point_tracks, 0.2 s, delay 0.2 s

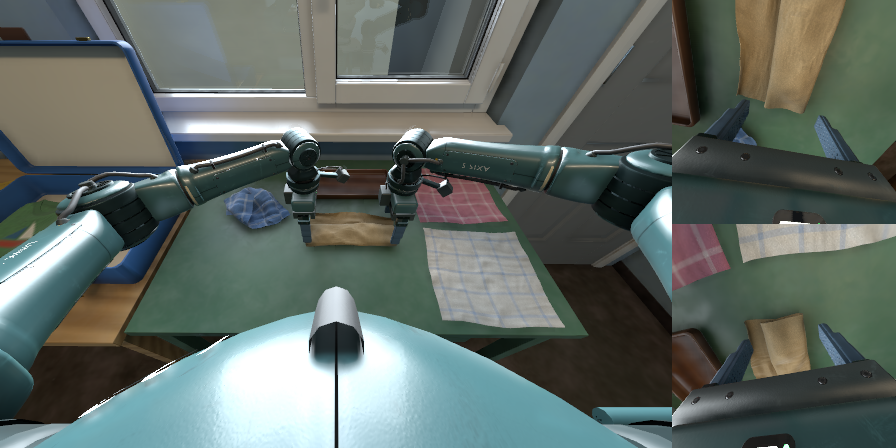R 141 -2 601, -1 65 76, 0 76 -65, 92. L -69 -5 607, -1 65 76, 1 76 -65, 92. Base. Head 0 50. Camera 1267, 0 -65 -76
0: (401.5, 185.9, 0.510)
1: (388.0, 206.4, 0.637)
2: (394.7, 240.5, 0.565)
10: (303.5, 184.4, 0.516)
11: (306.0, 238.7, 0.570)
12: (309.1, 205.4, 0.643)
base: (0.000, 0.000, 0.000)
head: (0.001, 0.869)

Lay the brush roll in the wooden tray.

0: (398.7, 195.5, 0.532)
1: (386.1, 213.5, 0.660)
2: (392.4, 247.1, 0.587)
10: (305.8, 194.5, 0.537)
11: (308.0, 245.9, 0.591)
12: (310.7, 212.9, 0.664)
